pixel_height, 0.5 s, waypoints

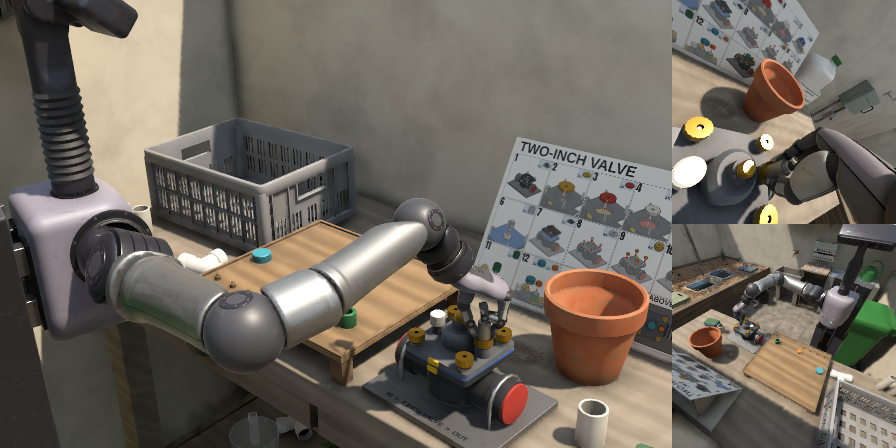R 186 621 964, -1 100 0, 100 1 5, 5, tips 12 27 104, 13 53 105, 5 36 57, -8 34 51. Base. Camera 768, -2 42 91, 100 4 0

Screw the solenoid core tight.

R483328146499635499495t502504499i501495499m500501496r500501497 B500500500
